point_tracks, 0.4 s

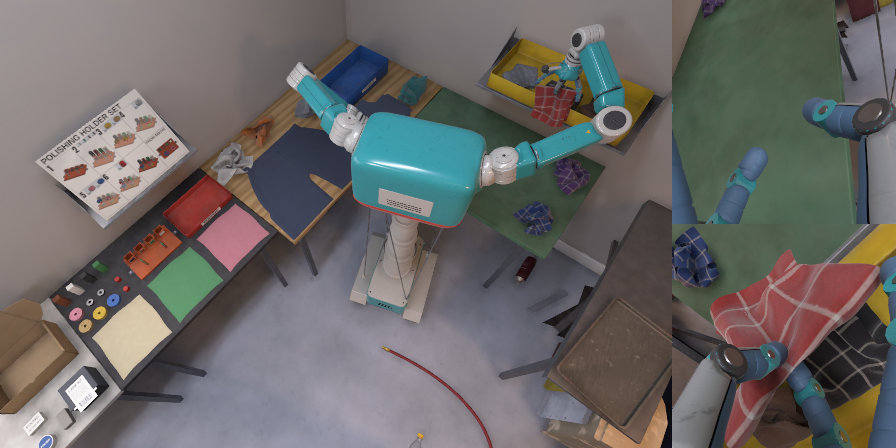R 809 -488 1352, 9 46 89, 65 -70 30, 0, tips 0 -6 123, 75 0 122, 0 7 123, -76 0 122. L 244 -399 1705, 87 45 19, -28 78 -56, 36, tips 0 25 123, 95 0 110, 0 -25 123, -97 0 108. Base. Camera 2350, -8 -45 -89
0: (572.0, 61.8, 1.246)
1: (554.9, 91.1, 1.349)
2: (557.5, 87.9, 1.355)
3: (0.000, -0.006, 0.123)
4: (0.075, 0.000, 0.122)
5: (0.000, 0.007, 0.123)
6: (-0.076, 0.000, 0.122)
10: (365.6, 123.3, 1.682)
11: (386.7, 140.3, 1.689)
12: (389.0, 132.4, 1.721)
13: (0.000, 0.025, 0.123)
14: (0.095, 0.000, 0.110)
15: (0.000, -0.025, 0.123)
16: (-0.097, 0.000, 0.108)
base: (0.000, 0.000, 0.000)

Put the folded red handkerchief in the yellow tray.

0: (575.1, 58.6, 1.262)
1: (558.0, 87.7, 1.365)
2: (560.6, 84.5, 1.371)
3: (0.000, 0.009, 0.113)
5: (0.000, -0.015, 0.107)
10: (365.5, 123.3, 1.682)
11: (386.6, 140.4, 1.689)
12: (389.0, 132.4, 1.721)
14: (0.097, 0.000, 0.108)
